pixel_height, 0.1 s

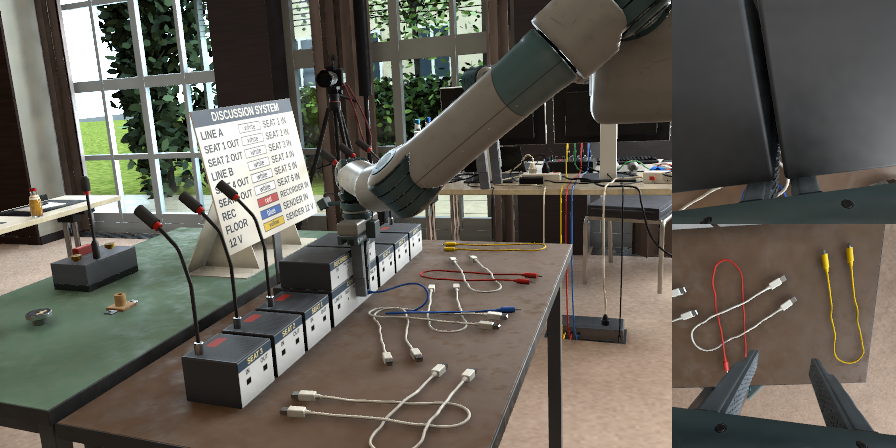R 377 301 1738, 7 100 -6, 58 0 82, 68. L 24 472 1460, 1 100 -1, 40 0 92, 12. Base. Camera 516, -2 21 98, 100 8 0

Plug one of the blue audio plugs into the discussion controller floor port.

R476198184502533502500 L363277070501500501522
